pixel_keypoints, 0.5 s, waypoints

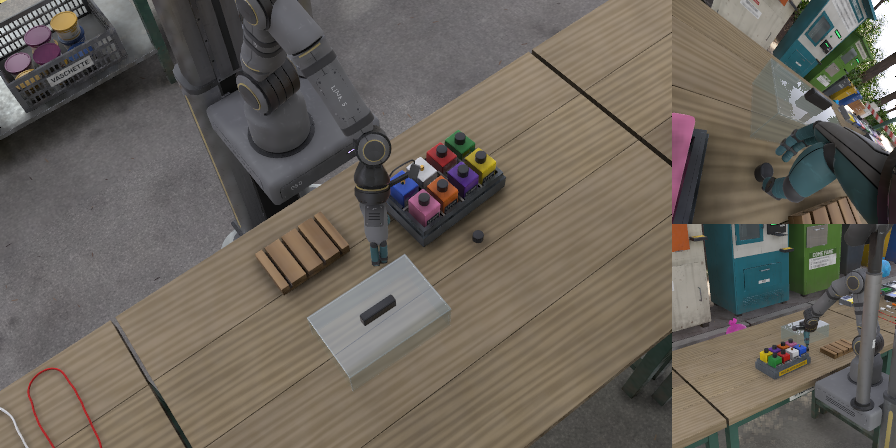R 87 47 1418, 10 51 85, -8 86 -51, 31, tips 13 18 104, 20 61 105, 6 62 106. Base. Camera 1285, -10 -51 -85

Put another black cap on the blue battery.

R541497517545528515544559517t500500500i500500500m500500500 B500500500
